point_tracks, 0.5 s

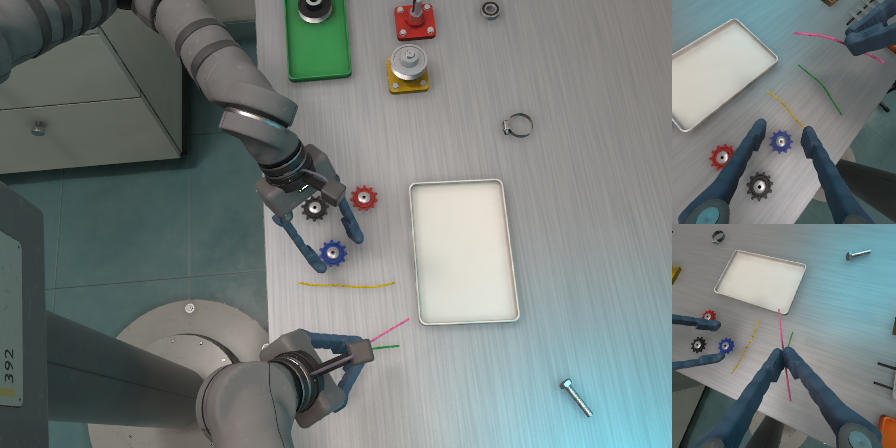R 24 170 842, 45 -3 89, 53 81 -24, 0. L -2 34 940, 37 66 65, -78 61 -17, 55. Camera 959, -5 -32 -94
0: (309.0, 372.6, 0.735)
1: (348.9, 344.3, 0.845)
2: (357.0, 357.2, 0.840)
10: (300.6, 189.4, 0.862)
11: (314.0, 261.2, 0.934)
12: (353.1, 230.3, 0.946)

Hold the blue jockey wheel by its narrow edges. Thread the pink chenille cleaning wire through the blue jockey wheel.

0: (309.0, 372.6, 0.735)
1: (348.9, 344.2, 0.845)
2: (357.0, 357.2, 0.840)
10: (303.2, 196.4, 0.890)
11: (315.6, 265.6, 0.962)
12: (353.8, 235.9, 0.975)
